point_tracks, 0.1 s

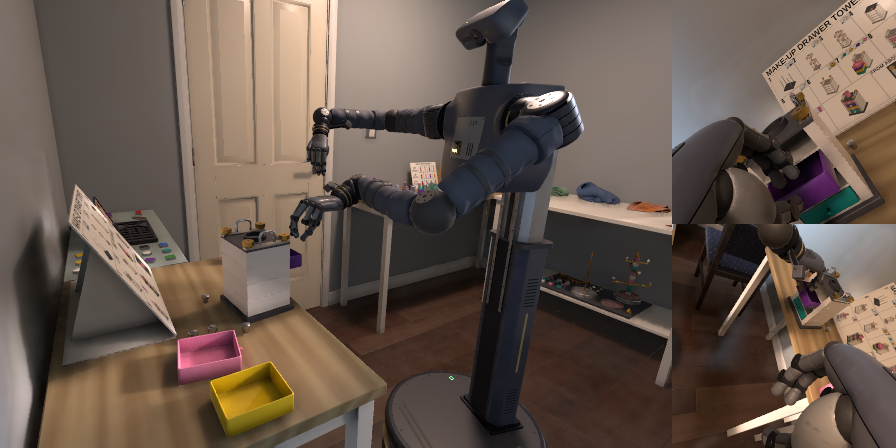R -52 -196 1369, -3 97 26, -7 25 -96, 29, tips 15 25 124, 24 69 125, 6 69 125, -10 40 66, -22 40 59. L -95 26 968, -43 90 -10, 65 38 66, 14, tips 15 -32 124, 24 -61 125, 6 -61 125, -10 -41 65, -22 -39 59. Base. Camera 437, 3 -96 -26
0: (321.7, 137.0, 1.338)
1: (321.7, 169.4, 1.392)
2: (320.2, 171.0, 1.345)
3: (0.015, 0.025, 0.124)
4: (0.024, 0.069, 0.125)
5: (0.006, 0.069, 0.125)
6: (-0.010, 0.040, 0.066)
7: (-0.022, 0.040, 0.059)
10: (318.8, 192.4, 0.980)
11: (303.4, 235.4, 0.979)
12: (294.2, 230.6, 0.957)
13: (0.015, -0.032, 0.124)
14: (0.024, -0.061, 0.125)
15: (0.006, -0.061, 0.125)
16: (-0.010, -0.041, 0.065)
17: (-0.022, -0.039, 0.059)
base: (0.000, 0.000, 0.000)

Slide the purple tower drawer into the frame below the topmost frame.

0: (321.7, 136.9, 1.337)
1: (321.7, 169.4, 1.392)
2: (320.2, 171.0, 1.344)
7: (-0.021, 0.040, 0.059)
10: (326.3, 200.3, 0.995)
11: (305.7, 240.5, 0.981)
12: (297.7, 234.0, 0.959)
16: (-0.010, -0.040, 0.066)
17: (-0.021, -0.040, 0.059)
